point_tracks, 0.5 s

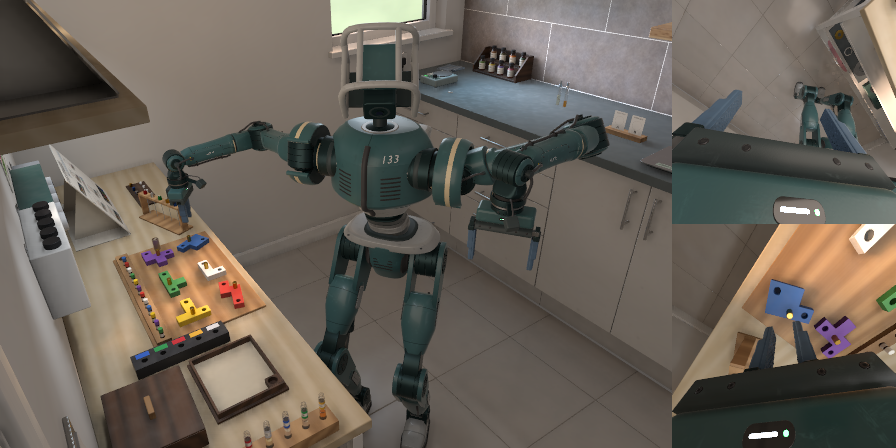R -511 -26 1844, 6 86 51, -6 52 -85, 25. L 348 71 1142, 4 86 51, -92 -17 36, 110. Base. Camera 1013, -4 -86 -51
0: (178.4, 184.1, 1.782)
1: (187.6, 212.2, 1.863)
2: (183.7, 218.9, 1.824)
10: (505.8, 207.2, 1.080)
11: (468.3, 251.0, 1.165)
12: (531.4, 262.7, 1.118)
base: (0.000, 0.000, 0.000)

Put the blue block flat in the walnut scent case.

0: (176.3, 182.4, 1.792)
1: (185.3, 210.4, 1.873)
2: (181.0, 217.0, 1.834)
10: (505.9, 207.2, 1.080)
11: (468.4, 251.0, 1.165)
12: (531.5, 262.8, 1.118)
